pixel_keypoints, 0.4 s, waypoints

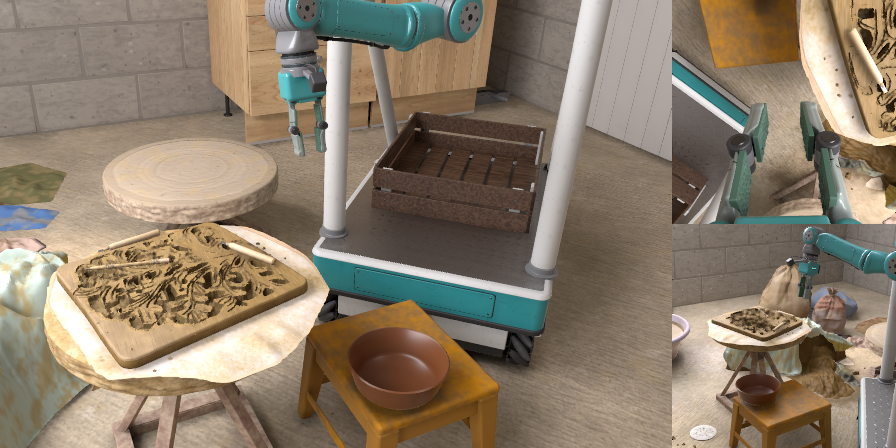R -47 -141 1182, 11 94 32, -92 22 -32, 28. Camera 1059, 3 -88 -47

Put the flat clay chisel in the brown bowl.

R393357504422447506403460492
